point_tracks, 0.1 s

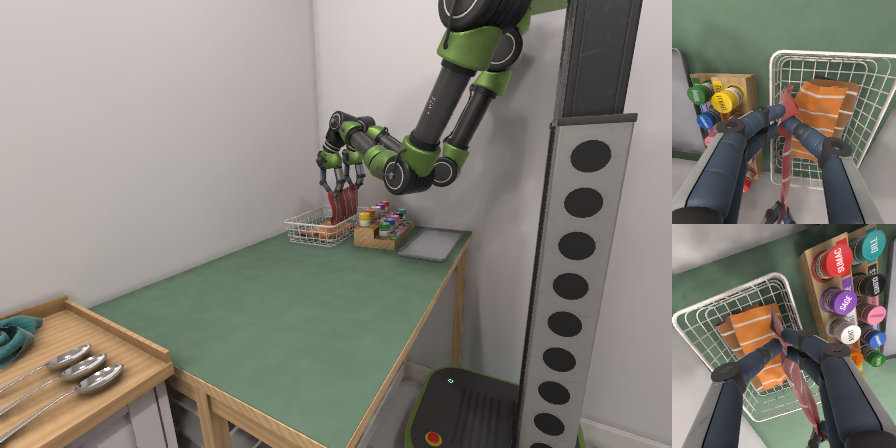R 78 -158 1275, 11 97 20, 74 6 -67, 0, tips 0 -10 146, 12 5 147, -12 6 148. L -10 -112 1109, 11 97 20, -86 -1 51, 0, tips 0 6 146, 12 -7 148, -12 -7 148. Base. Camera 1127, -4 -97 -25
0: (351.0, 154.8, 1.251)
1: (352.1, 184.6, 1.282)
2: (355.9, 184.5, 1.269)
3: (0.000, -0.010, 0.146)
4: (0.012, 0.005, 0.147)
5: (-0.012, 0.006, 0.148)
10: (328.4, 157.5, 1.085)
11: (329.9, 191.7, 1.114)
12: (334.7, 191.5, 1.104)
13: (0.000, 0.006, 0.146)
14: (0.012, -0.007, 0.148)
15: (-0.012, -0.007, 0.148)
base: (0.000, 0.000, 0.000)

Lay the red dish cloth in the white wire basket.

0: (350.7, 158.5, 1.256)
1: (351.8, 188.2, 1.287)
2: (355.6, 188.1, 1.274)
3: (0.000, 0.010, 0.136)
4: (0.012, -0.009, 0.140)
5: (-0.012, -0.011, 0.140)
10: (328.0, 161.8, 1.089)
11: (329.5, 195.8, 1.119)
12: (334.4, 195.6, 1.108)
13: (0.000, -0.014, 0.135)
14: (0.012, 0.009, 0.140)
15: (-0.012, 0.009, 0.140)
